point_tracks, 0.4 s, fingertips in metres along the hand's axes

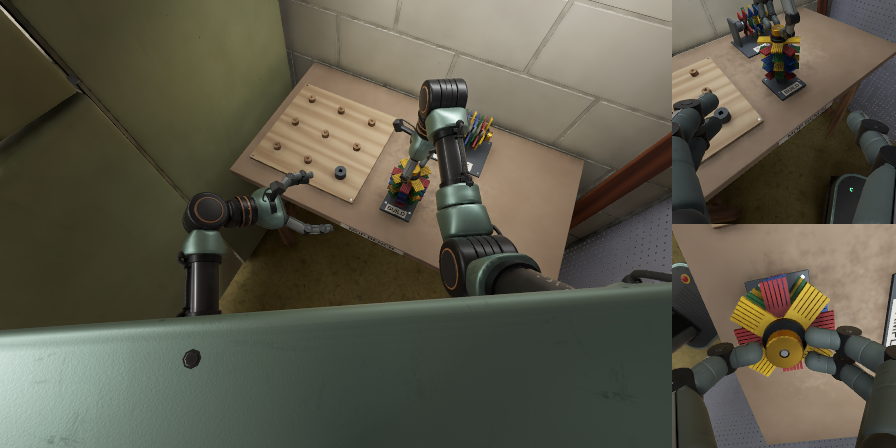R 198 -137 789, -1 42 91, 58 -74 34, 33, tips 0 -26 130, 12 24 130, -12 24 131. L -46 -48 686, 80 -15 58, 38 88 -30, 114, tips 0 66 146, 12 -64 147, -12 -65 146. Base. Head -4 66. Camera 809, 0 -41 -91
0: (424.7, 138.4, 0.680)
1: (406.9, 176.7, 0.780)
2: (416.9, 162.7, 0.798)
3 thumb: (0.000, -0.026, 0.130)
4 index: (0.012, 0.024, 0.130)
5 middle: (-0.012, 0.024, 0.131)
10: (264.2, 207.7, 0.616)
11: (325.4, 227.9, 0.666)
12: (304.1, 176.5, 0.706)
13 thumb: (0.000, 0.066, 0.146)
14 index: (0.012, -0.064, 0.147)
15 middle: (-0.012, -0.065, 0.146)
base: (0.000, 0.000, 0.000)
head: (-0.070, 1.143)

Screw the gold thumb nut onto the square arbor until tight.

0: (424.9, 138.3, 0.680)
1: (416.4, 178.1, 0.779)
2: (408.8, 161.6, 0.800)
5 middle: (-0.012, 0.025, 0.131)
10: (264.2, 207.7, 0.616)
11: (325.5, 227.9, 0.666)
12: (304.1, 176.4, 0.706)
head: (-0.067, 1.143)
